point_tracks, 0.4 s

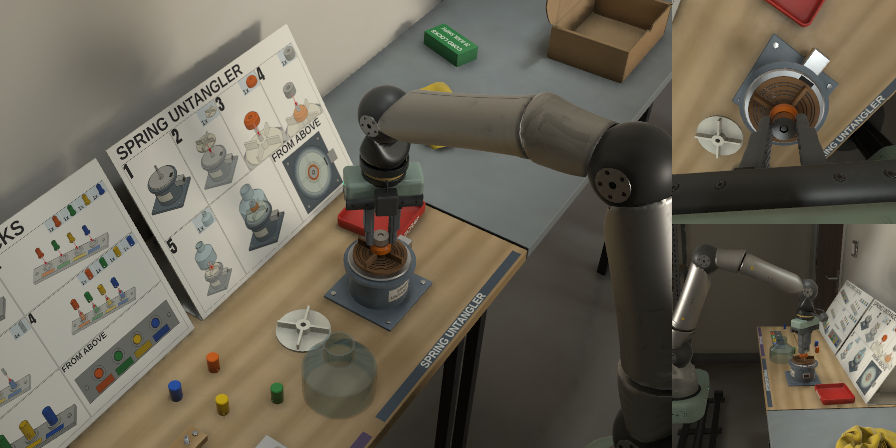R 67 16 1464, 0 73 68, 100 -6 7, 23. Camera 1125, 0 -74 -68
0: (382.6, 172.1, 1.382)
1: (365.6, 234.7, 1.462)
2: (394.2, 232.9, 1.465)

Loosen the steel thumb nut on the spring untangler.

0: (382.5, 172.3, 1.382)
1: (363.1, 238.3, 1.457)
2: (396.5, 229.5, 1.471)
